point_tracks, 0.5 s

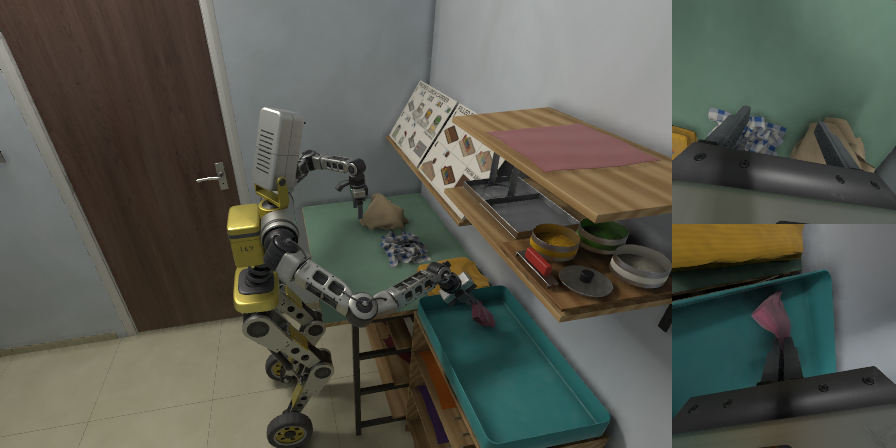R 472 269 1334, 69 54 47, 70 -66 -27, 3. L 97 -60 1715, 5 85 53, -16 -51 84, 90. Base. Camera 1826, -5 -85 -53
0: (452.5, 284.7, 1.277)
1: (468.9, 302.9, 1.337)
2: (474.3, 298.9, 1.331)
10: (356.1, 185.2, 1.652)
11: (354.3, 203.7, 1.761)
12: (359.5, 215.7, 1.669)
base: (0.000, 0.000, 0.000)

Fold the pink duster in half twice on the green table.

0: (444.4, 288.8, 1.280)
1: (457.2, 309.2, 1.343)
2: (462.3, 306.0, 1.339)
10: (356.2, 185.2, 1.651)
11: (354.4, 203.7, 1.761)
12: (359.5, 215.7, 1.668)
